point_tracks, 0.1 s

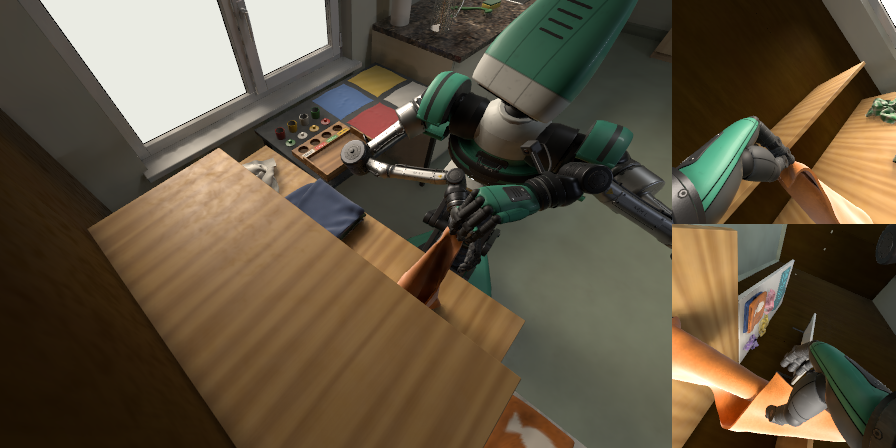R 293 92 789, -63 77 -11, 73 53 -44, 63, tips 15 8 125, 21 86 126, 4 86 125, -12 86 121, -27 88 109. L 237 3 599, -52 58 62, 83 17 53, 0, tips 12 -48 122, 21 -45 124, 5 -53 127, -12 -47 122, -28 -49 109. Base. Camera 949, -6 -58 -81
0: (474.3, 222.7, 0.802)
1: (433.8, 249.3, 0.807)
2: (462.2, 267.8, 0.770)
3: (0.015, 0.008, 0.125)
4: (0.021, 0.086, 0.126)
5: (0.004, 0.086, 0.125)
6: (-0.012, 0.086, 0.121)
7: (-0.027, 0.088, 0.109)
10: (508.1, 184.4, 0.525)
11: (458.0, 225.5, 0.605)
12: (451.8, 223.8, 0.594)
13: (0.012, -0.048, 0.122)
14: (0.021, -0.045, 0.124)
15: (0.005, -0.053, 0.127)
16: (-0.012, -0.047, 0.122)
17: (-0.028, -0.049, 0.109)
base: (0.000, 0.000, 0.000)

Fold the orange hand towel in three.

0: (472.1, 226.1, 0.802)
1: (431.8, 252.8, 0.807)
2: (460.2, 271.3, 0.770)
4: (0.022, 0.087, 0.126)
10: (508.0, 184.2, 0.525)
11: (458.0, 225.3, 0.605)
12: (451.7, 223.6, 0.594)
13: (0.022, -0.084, 0.098)
14: (0.018, -0.023, 0.111)
15: (0.005, -0.036, 0.118)
16: (-0.013, -0.047, 0.122)
